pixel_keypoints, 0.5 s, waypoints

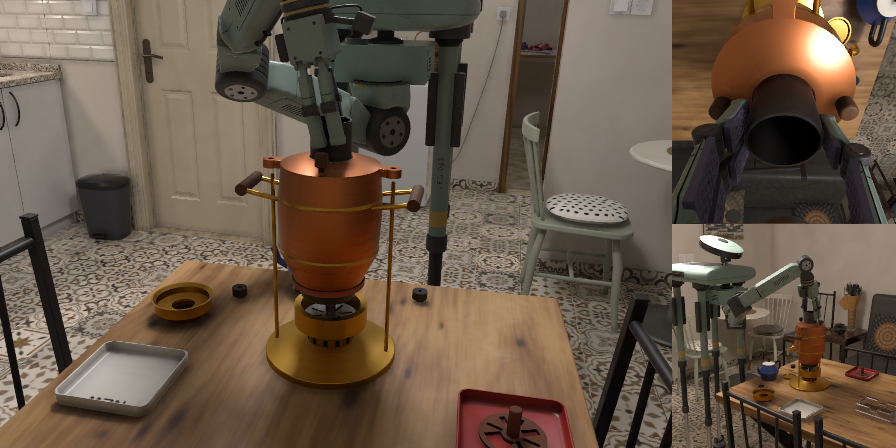R -5 -132 820, 21 93 31, 22 -35 91, 57. Base. Camera 522, 1 -94 -35

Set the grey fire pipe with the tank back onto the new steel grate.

R475233507490372511502358499 B500500500
